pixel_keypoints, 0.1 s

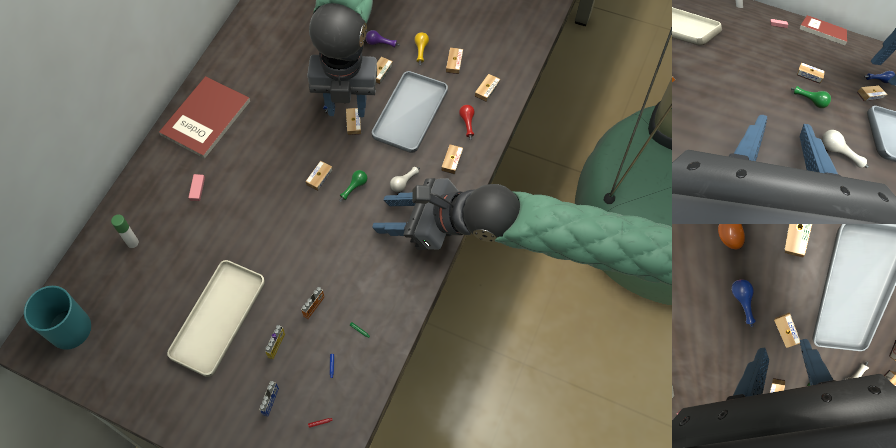R 19 -205 1439, 7 46 89, 99 6 -12, 43. L 87 -16 1382, -73 0 68, 37 -84 40, 45. Camera 2022, -8 -46 -88

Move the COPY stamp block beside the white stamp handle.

R491295481479350486515365480 L606484501556462501542509501
